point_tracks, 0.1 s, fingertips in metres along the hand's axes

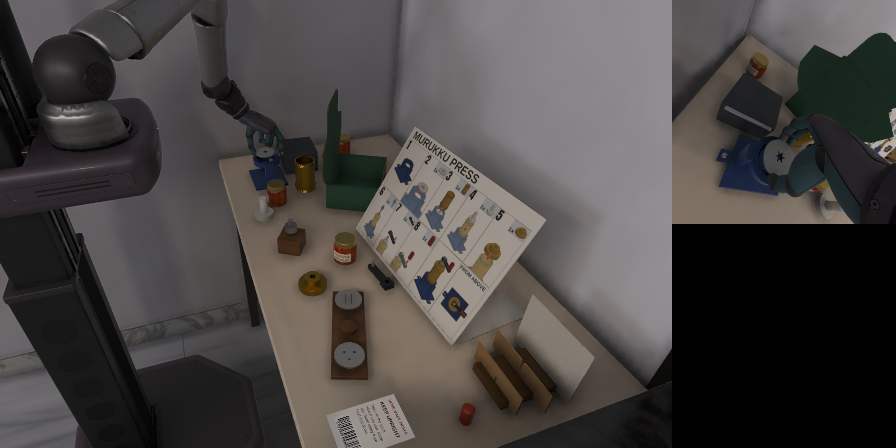R -210 -219 1364, 0 81 59, 100 -5 8, 51, tips 15 13 124, 24 79 125, 6 78 125, -10 42 56, -22 41 51. Base. Camera 731, 1 -81 -59
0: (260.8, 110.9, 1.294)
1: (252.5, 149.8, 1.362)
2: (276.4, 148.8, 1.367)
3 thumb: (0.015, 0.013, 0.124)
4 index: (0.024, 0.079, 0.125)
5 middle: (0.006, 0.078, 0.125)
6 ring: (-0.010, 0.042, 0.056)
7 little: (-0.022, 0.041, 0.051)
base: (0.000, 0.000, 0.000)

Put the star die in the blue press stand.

0: (261.0, 111.1, 1.294)
1: (255.1, 149.9, 1.362)
2: (274.1, 149.1, 1.367)
3 thumb: (0.015, 0.028, 0.122)
4 index: (0.023, 0.072, 0.124)
5 middle: (0.006, 0.070, 0.123)
6 ring: (-0.011, 0.043, 0.056)
7 little: (-0.021, 0.041, 0.052)
